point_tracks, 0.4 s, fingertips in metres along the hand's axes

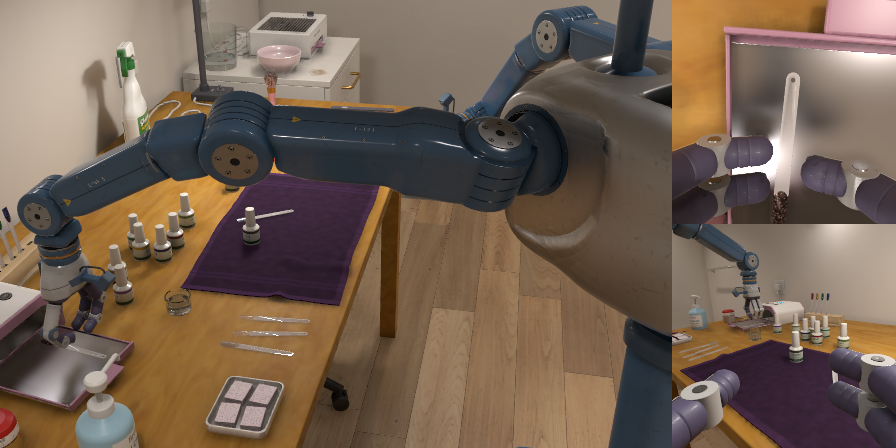R 138 -169 1659, -84 27 -46, -54 -41 74, 55, tips 0 -37 145, 12 36 146, -12 35 146. L -410 177 1262, 1 87 49, -34 46 -82, 16, tips 0 18 130, 12 -14 131, -12 -15 131. Camera 801, -1 -87 -49
0: (446.0, 129.6, 1.715)
1: (412.3, 148.2, 1.631)
2: (390.7, 136.3, 1.687)
3 thumb: (0.000, -0.037, 0.145)
4 index: (0.012, 0.036, 0.146)
5 middle: (-0.012, 0.035, 0.146)
10: (63.5, 270.7, 1.203)
11: (69.7, 341.0, 1.247)
12: (83.3, 328.1, 1.276)
13 thumb: (0.000, 0.018, 0.130)
14 index: (0.012, -0.014, 0.131)
15 middle: (-0.012, -0.015, 0.131)

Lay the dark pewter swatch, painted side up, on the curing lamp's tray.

0: (446.2, 129.6, 1.715)
1: (412.3, 148.3, 1.631)
2: (390.7, 136.3, 1.687)
4 index: (0.012, 0.036, 0.147)
10: (60.5, 257.6, 1.192)
11: (65.4, 331.1, 1.231)
12: (83.1, 314.4, 1.269)
13 thumb: (0.000, 0.022, 0.129)
14 index: (0.012, -0.021, 0.130)
15 middle: (-0.012, -0.021, 0.131)
